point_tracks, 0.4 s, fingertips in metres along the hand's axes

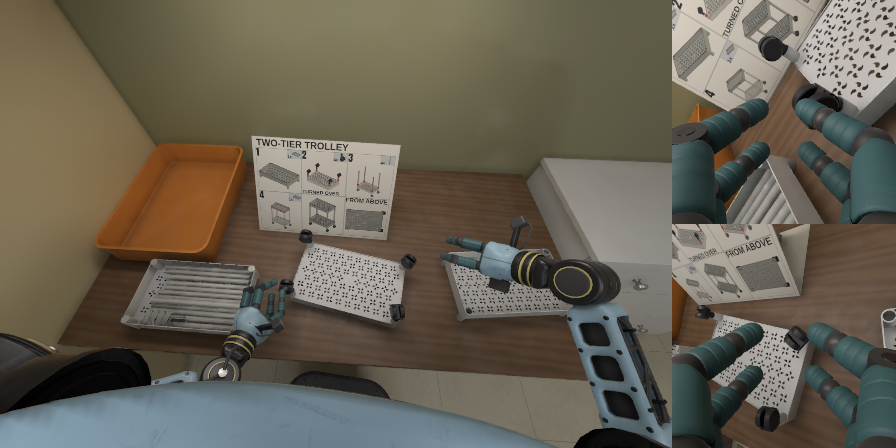R 267 60 590, -45 -12 88, 85 24 47, 30, tips 19 -22 131, 19 24 131, -19 24 131, -19 -25 132. L -157 165 649, 23 -52 82, 46 80 38, 18, tips 19 16 131, 19 -19 131, -19 -19 131, -19 19 131. Base. Head 8 56. Camera 749, 0 -56 -83
0: (511.3, 263.7, 0.484)
1: (447.8, 247.8, 0.578)
2: (462.1, 252.1, 0.601)
3 thumb: (0.019, -0.022, 0.131)
4 index: (0.019, 0.024, 0.131)
5 middle: (-0.019, 0.024, 0.131)
6 ring: (-0.019, -0.025, 0.132)
10: (246.4, 332.4, 0.551)
11: (275.1, 295.6, 0.657)
12: (266.6, 284.6, 0.642)
13 thumb: (0.019, 0.016, 0.131)
14 index: (0.019, -0.019, 0.131)
15 middle: (-0.019, -0.019, 0.131)
16 ring: (-0.019, 0.019, 0.131)
base: (0.000, 0.000, 0.000)
head: (0.140, 0.977)

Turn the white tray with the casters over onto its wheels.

0: (483.2, 273.5, 0.538)
1: (427.2, 268.3, 0.626)
2: (435.7, 273.2, 0.644)
3 thumb: (0.019, -0.014, 0.131)
4 index: (0.019, 0.016, 0.131)
5 middle: (-0.019, 0.015, 0.131)
6 ring: (-0.019, -0.015, 0.132)
10: (239.7, 314.2, 0.547)
11: (268.7, 288.3, 0.660)
12: (263.2, 281.6, 0.658)
13 thumb: (0.019, 0.006, 0.131)
14 index: (0.019, -0.011, 0.131)
15 middle: (-0.019, -0.011, 0.131)
16 ring: (-0.019, 0.011, 0.131)
